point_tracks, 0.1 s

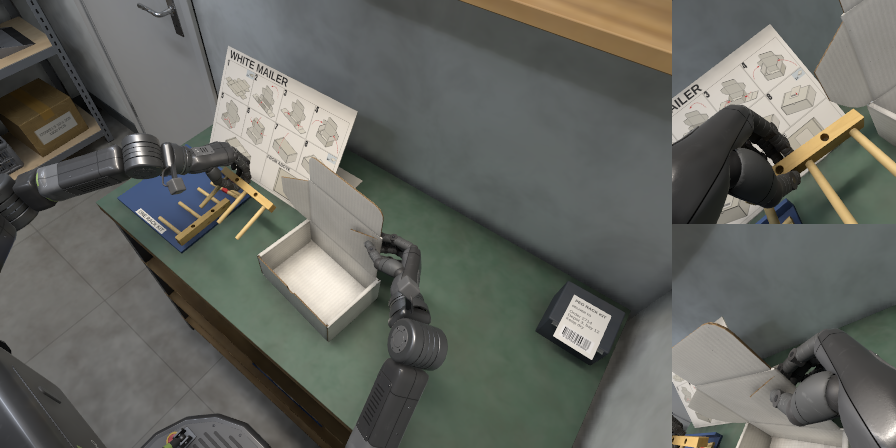R 72 37 802, -66 -42 63, 73 -55 41, 1, tips 16 39 123, 22 55 125, 5 55 122, -12 56 120, -27 54 109. L -219 -97 963, 34 47 81, -76 65 -5, 11, tips 16 -32 124, 21 -59 125, 5 -57 125, -12 -54 121, -27 -55 109. Base. Camera 862, 0 -59 -81
0: (421.6, 273.3, 0.726)
1: (368.6, 245.5, 0.797)
2: (376.2, 239.4, 0.806)
3: (0.016, 0.039, 0.123)
4: (0.022, 0.055, 0.125)
5: (0.005, 0.055, 0.122)
6: (-0.012, 0.056, 0.120)
7: (-0.027, 0.054, 0.109)
10: (209.3, 148.9, 0.865)
11: (234.6, 185.2, 0.962)
12: (245.1, 176.5, 0.963)
13: (0.016, -0.032, 0.124)
14: (0.021, -0.059, 0.125)
15: (0.005, -0.057, 0.125)
16: (-0.012, -0.054, 0.121)
17: (-0.027, -0.055, 0.109)
base: (0.000, 0.000, 0.000)

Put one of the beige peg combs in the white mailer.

0: (421.3, 273.7, 0.728)
1: (368.6, 245.7, 0.799)
2: (375.9, 239.9, 0.807)
3: (0.015, 0.057, 0.116)
4: (0.021, 0.045, 0.121)
5: (0.005, 0.047, 0.118)
6: (-0.012, 0.055, 0.119)
7: (-0.026, 0.052, 0.109)
10: (228.7, 165.0, 0.836)
11: (255.0, 199.0, 0.933)
12: (262.0, 193.4, 0.934)
13: (0.017, -0.058, 0.114)
14: (0.020, -0.043, 0.119)
15: (0.005, -0.049, 0.121)
16: (-0.012, -0.050, 0.119)
17: (-0.028, -0.056, 0.109)
